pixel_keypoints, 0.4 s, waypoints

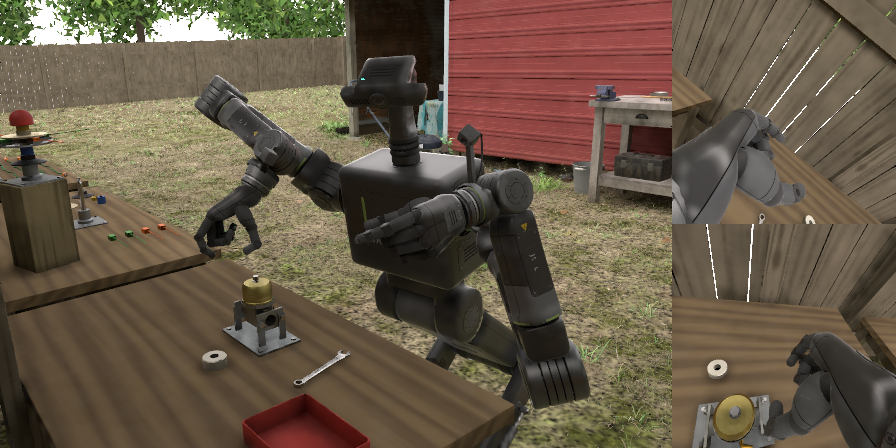R -200 61 1136, 8 99 -7, -99 7 -12, 32, tips 16 14 111, 15 80 112, 6 44 74, -10 40 66, -21 39 60. L 47 10 872, -94 24 25, 20 -23 95, 41, tips 15 -8 125, 15 -85 126, 6 -44 74, -10 -40 66, -21 -39 59. Base. Camera 1378, -4 -96 -28

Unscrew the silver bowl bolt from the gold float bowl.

R397455470409549488393550493t501512495i502488495m500500500r500500500l500500500 L613478500534503497529516502t499499500i500500500m500500500r500500500l500500500 B500500500
